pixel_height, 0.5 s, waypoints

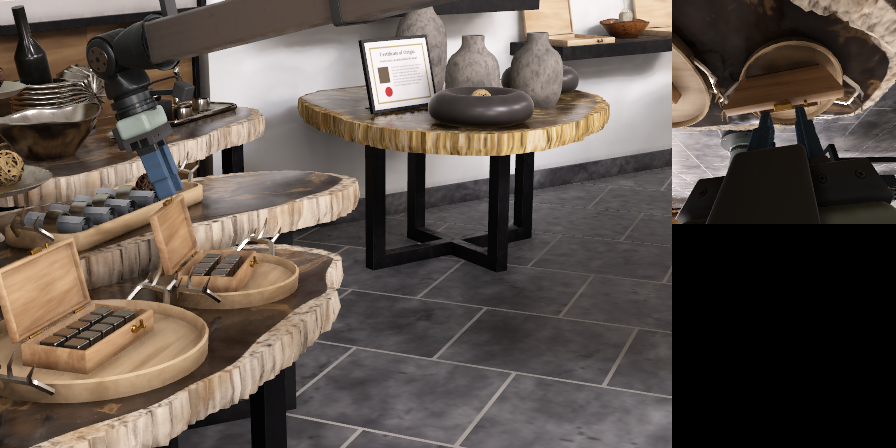R -264 355 1623, 34 94 -5, 14 0 99, 28. Camera 517, 0 25 97, 100 1 0

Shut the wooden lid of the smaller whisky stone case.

R170193151500500500492
